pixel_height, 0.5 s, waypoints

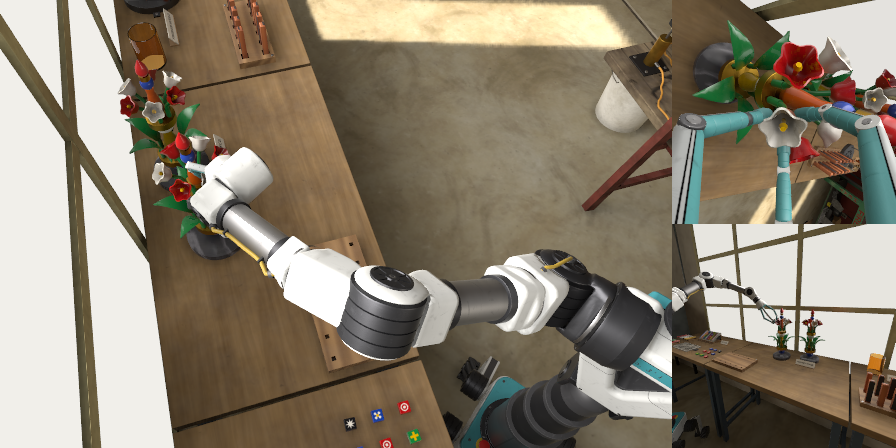R -266 970 658, -41 76 50, -10 -58 81, 25, tips 0 -21 199, 17 9 199, -15 8 199. Base. Camera 1289, 1 87 49, 100 -1 0

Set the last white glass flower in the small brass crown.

R206181318501516500485t500512496i485489494m515490494 B500500500
